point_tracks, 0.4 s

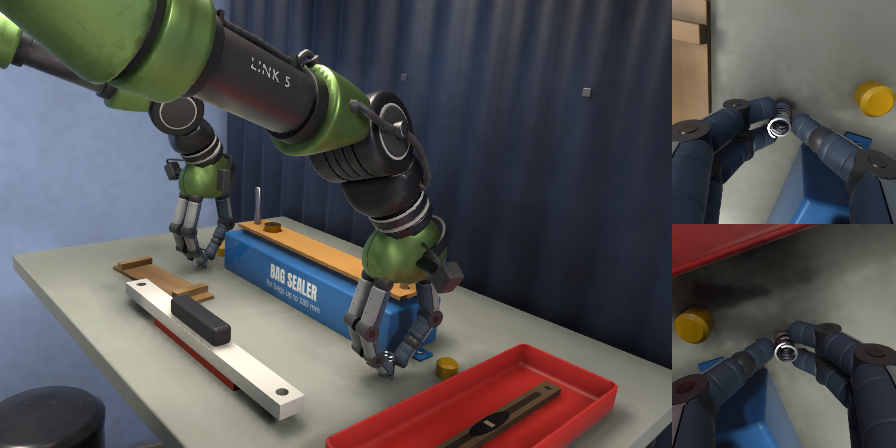R 57 137 596, -12 96 24, -87 2 -50, 11, tips 0 -15 145, 12 12 147, -12 12 147. L -205 41 878, -11 97 22, 59 -12 80, 9, tips 0 13 146, 12 -14 146, -12 -12 147. Base. Camera 313, 7 -96 -26
0: (405.6, 244.9, 0.567)
1: (400.6, 351.9, 0.604)
2: (376.8, 355.9, 0.588)
3: (0.000, -0.015, 0.145)
4: (0.012, 0.012, 0.147)
5: (-0.012, 0.012, 0.147)
10: (206.9, 173.0, 0.851)
11: (209.8, 248.3, 0.889)
12: (195.3, 251.2, 0.866)
13: (0.000, 0.013, 0.146)
14: (0.012, -0.014, 0.146)
15: (-0.012, -0.012, 0.147)
base: (0.000, 0.000, 0.000)

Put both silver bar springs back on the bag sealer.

0: (406.8, 231.7, 0.565)
1: (397.6, 340.6, 0.599)
2: (382.0, 343.0, 0.589)
3: (0.000, -0.012, 0.145)
4: (0.012, 0.008, 0.146)
5: (-0.012, 0.008, 0.146)
10: (208.2, 164.1, 0.848)
11: (208.9, 240.4, 0.883)
12: (198.9, 242.3, 0.867)
13: (0.000, 0.004, 0.142)
14: (0.012, -0.008, 0.144)
15: (-0.012, -0.004, 0.144)
